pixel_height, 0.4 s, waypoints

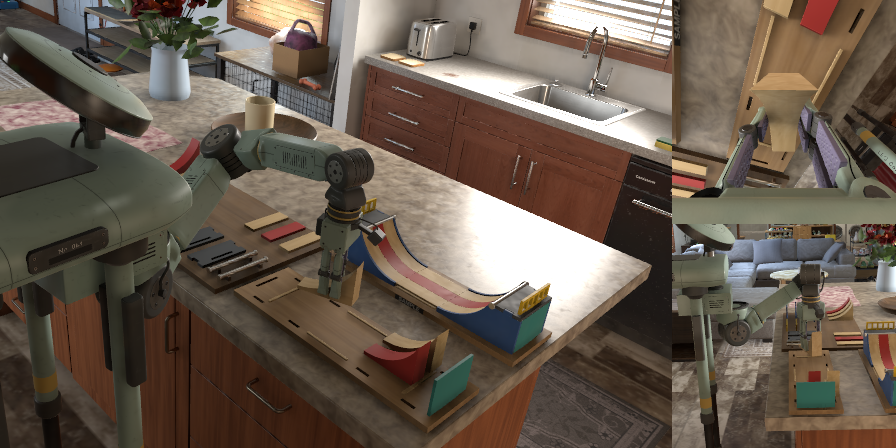R 73 723 1152, -1 100 0, -39 0 -92, 36. Base. Camera 837, 5 46 89, 99 -10 0

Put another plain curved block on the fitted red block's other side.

R378322127499536499464 B500500500
